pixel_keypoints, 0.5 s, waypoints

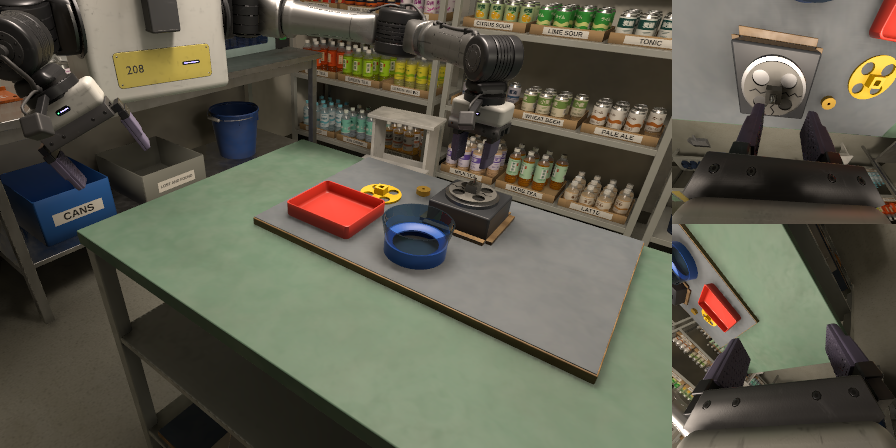R -324 -93 656, 41 72 55, -83 55 -10, 94. L 252 -126 846, -4 86 52, -76 -36 54, 46. Base. Camera 468, 2 -86 -51

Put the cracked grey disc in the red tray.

R212290501309370501240433501 L654313493624402494657418493 B500500500
